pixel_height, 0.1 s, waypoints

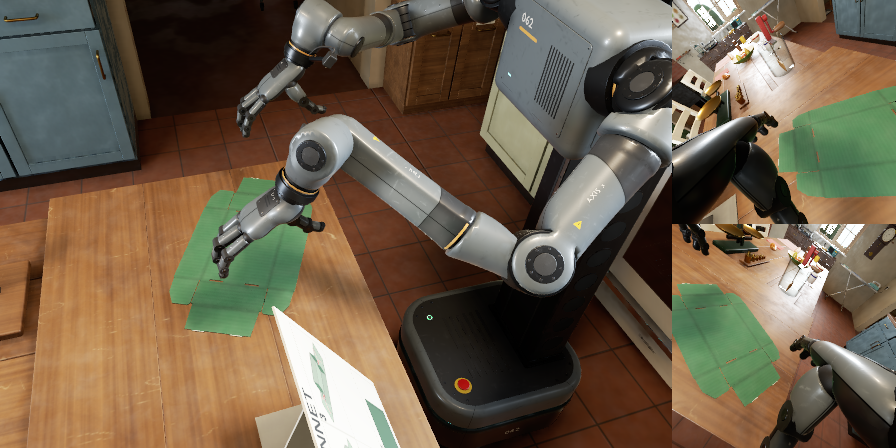R -88 653 965, 15 99 -2, -95 14 -28, 96, tips 17 -37 106, 32 130 106, 6 131 107, -20 131 104. L -87 657 621, 13 99 11, 95 -15 28, 96, tips 17 37 106, 32 -129 106, 6 -131 107, -20 -130 104. Base. Camera 799, 2 70 72, 100 -3 0

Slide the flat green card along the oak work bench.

R284141110501501507500t500500500i500500501m500499501r500500500 L250251111496501506500t500500500i500500499m500500500r500500500 B500500500
